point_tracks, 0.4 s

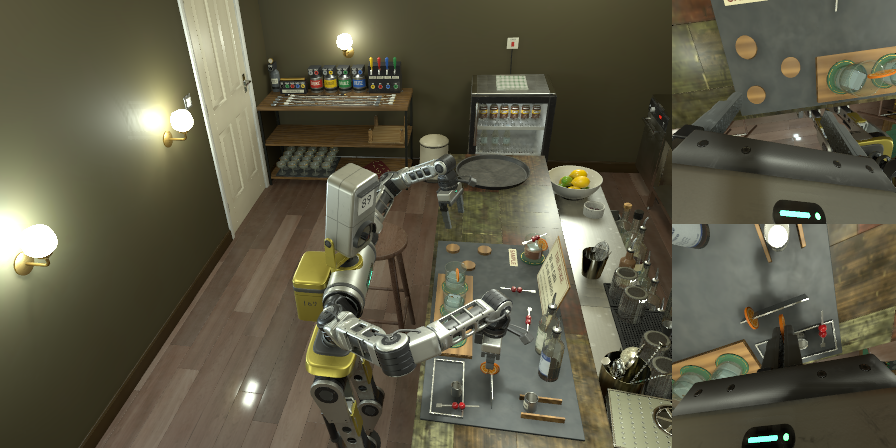R 417 376 1431, 8 84 53, -33 53 -78, 4. L 431 -24 1920, 26 87 42, -54 49 -69, 110. Base. Camera 1249, -8 -84 -54
0: (492.6, 329.5, 1.367)
1: (489.5, 358.9, 1.440)
2: (488.6, 365.3, 1.422)
10: (448.1, 186.6, 1.870)
11: (446.6, 225.1, 1.876)
12: (460.4, 207.9, 1.965)
base: (0.000, 0.000, 0.000)

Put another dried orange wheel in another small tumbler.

0: (480.2, 306.6, 1.418)
1: (479.0, 336.2, 1.491)
2: (475.5, 341.6, 1.475)
10: (448.1, 186.5, 1.870)
11: (446.6, 225.0, 1.876)
12: (460.4, 207.8, 1.965)
